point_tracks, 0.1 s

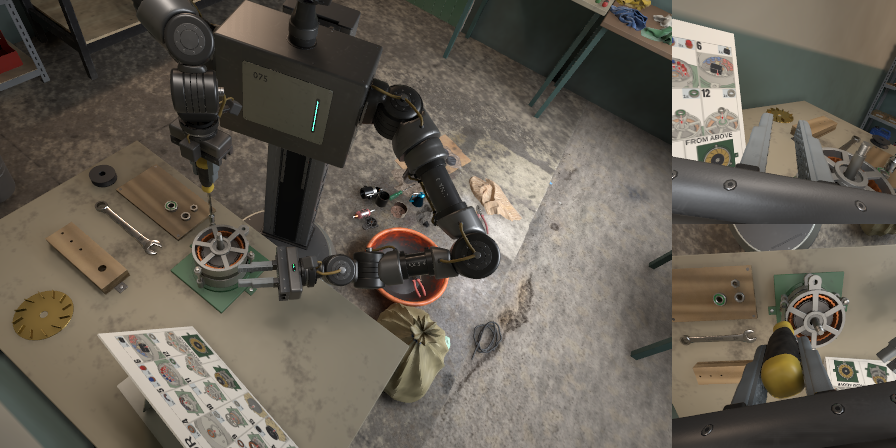R -280 -111 832, -19 56 81, 89 45 -10, 29. L -199 111 835, -97 3 -25, -16 -83 53, 24. Base. Camera 973, 18 -55 -81
0: (199.3, 129.0, 0.735)
1: (194.8, 166.3, 0.835)
2: (214.3, 176.2, 0.830)
10: (297.8, 271.3, 0.865)
11: (242.2, 265.5, 0.847)
12: (242.9, 284.0, 0.824)
base: (0.000, 0.000, 0.000)

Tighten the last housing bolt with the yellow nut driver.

0: (199.3, 129.5, 0.736)
1: (200.2, 170.0, 0.833)
2: (208.9, 173.2, 0.833)
10: (298.0, 271.3, 0.865)
11: (242.4, 265.5, 0.847)
12: (243.1, 284.0, 0.823)
